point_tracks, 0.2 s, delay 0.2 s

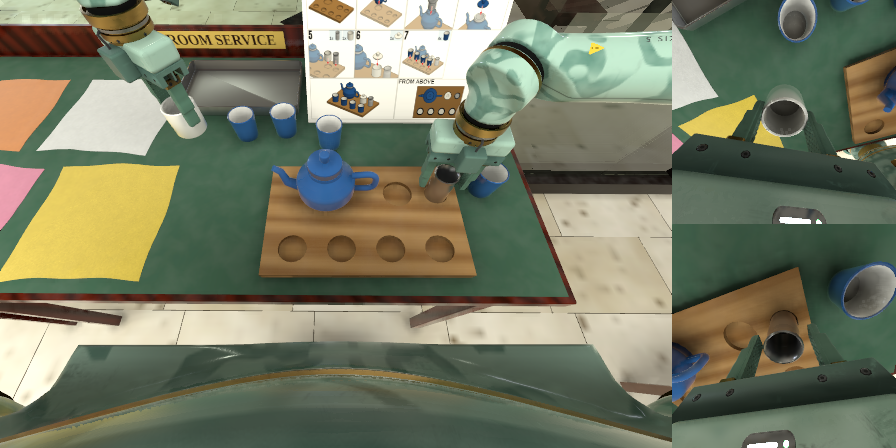R 202 -81 477, 0 46 89, 100 8 -4, 64. L -271 -197 439, -1 46 89, 82 51 -26, 54. Base. Head 0 63. Camera 1271, 0 -45 -89
0: (473.5, 129.6, 0.370)
1: (420.2, 178.2, 0.478)
2: (465.5, 181.3, 0.475)
10: (128.6, 30.6, 0.333)
11: (192.6, 117.9, 0.429)
12: (164.4, 101.0, 0.449)
base: (0.000, 0.000, 0.000)
head: (-0.001, 1.099)

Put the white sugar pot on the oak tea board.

0: (476.1, 125.4, 0.364)
1: (421.3, 175.5, 0.472)
2: (467.2, 178.8, 0.468)
10: (136.3, 28.2, 0.328)
11: (198.3, 116.4, 0.425)
12: (171.6, 100.0, 0.444)
